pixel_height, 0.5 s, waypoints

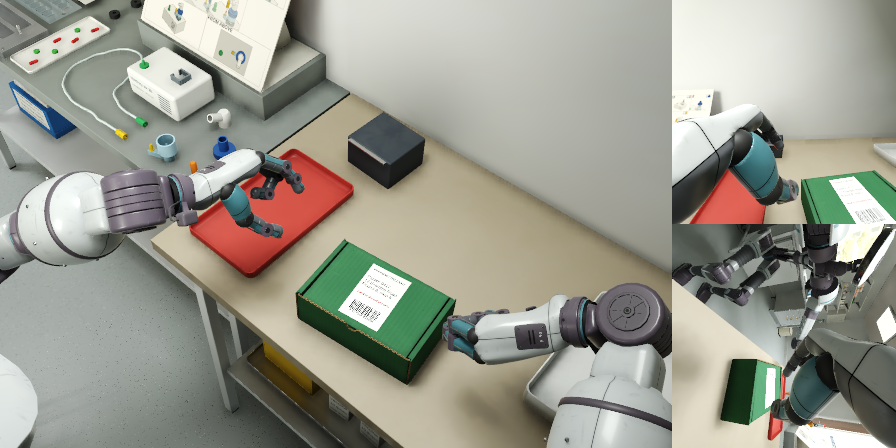R 201 905 578, -28 67 68, -94 -7 -33, 27, tips 21 25 153, 22 91 155, 8 54 93. L -84 871 781, 65 76 3, -41 38 -83, 38, tips 21 -18 153, 21 -98 154, 9 -54 93. Base. Camera 1083, 0 76 65, 100 0 0

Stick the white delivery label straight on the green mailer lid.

R517336198507510494499t500500500i500500500m500500499 L284206211500500500501t500500500i500500500m500500500 B500500500
